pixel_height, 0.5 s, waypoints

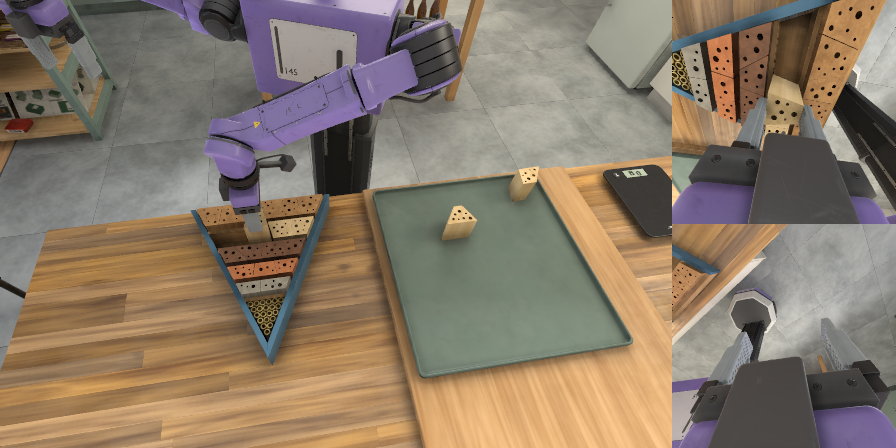R -523 436 674, 0 100 0, -96 0 30, 94. L -174 651 461, 0 100 0, -15 0 99, 45. Base. Camera 787, 0 83 56, 100 0 0

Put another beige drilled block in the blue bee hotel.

R070064352 L258224103500500500490 B500500500
